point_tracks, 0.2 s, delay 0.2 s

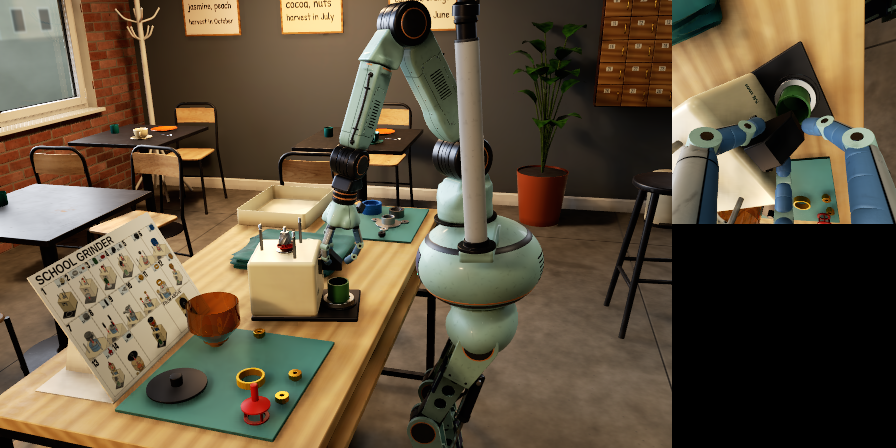R -1 83 1581, -14 93 33, 44 36 -82, 47, tips 0 -32 146, 27 15 146, -27 15 146. Base. Camera 738, -3 -94 -33
0: (341.2, 211.5, 1.541)
1: (329.0, 250.5, 1.608)
2: (340.4, 261.1, 1.553)
3: (0.000, -0.032, 0.146)
4: (0.027, 0.015, 0.146)
5: (-0.027, 0.015, 0.146)
base: (0.000, 0.000, 0.000)

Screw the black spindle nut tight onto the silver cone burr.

0: (340.6, 189.6, 1.538)
1: (329.1, 230.1, 1.602)
2: (339.2, 238.9, 1.554)
3: (0.000, -0.029, 0.147)
4: (0.025, 0.015, 0.146)
5: (-0.025, 0.014, 0.147)
